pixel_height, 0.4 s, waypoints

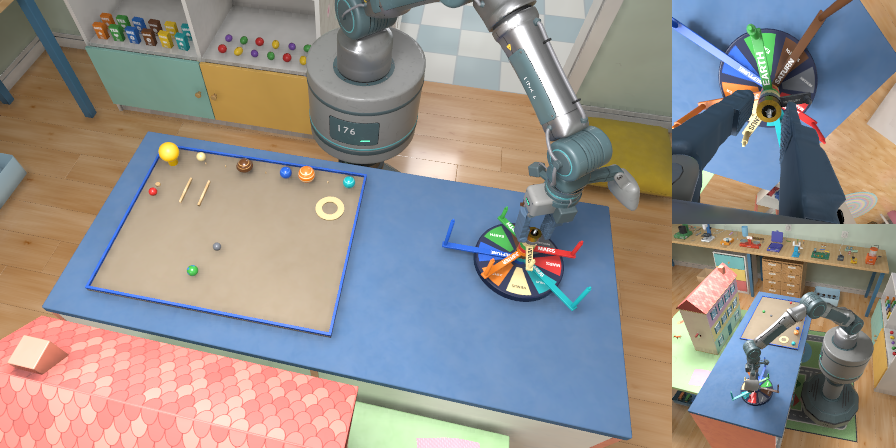R 427 874 567, 10 100 2, 99 -10 12, 38. Base. Camera 1009, -1 83 56, 100 1 0

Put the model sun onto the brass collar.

R544219171500500500500
